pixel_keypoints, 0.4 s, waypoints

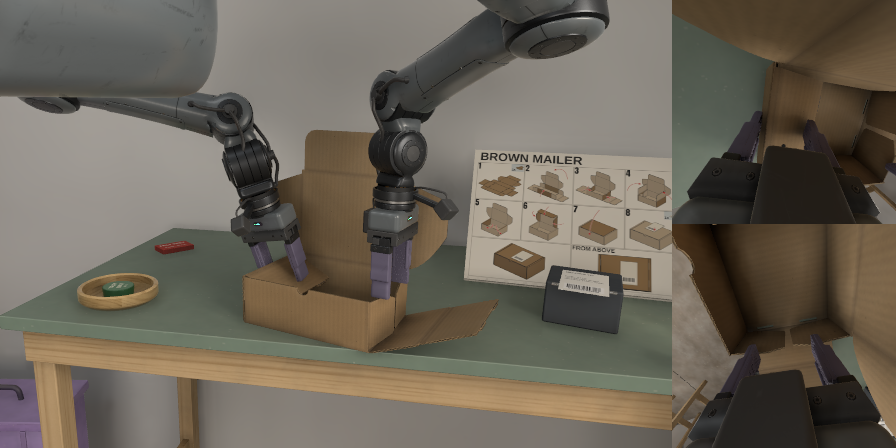R 87 93 867, -3 97 23, 45 -19 87, 74. L -92 87 976, 27 90 33, 86 -7 -51, 60. Base. Camera 376, 2 -97 -23

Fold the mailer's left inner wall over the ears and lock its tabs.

R557483498541608496564580501 L431518484458598527439592503
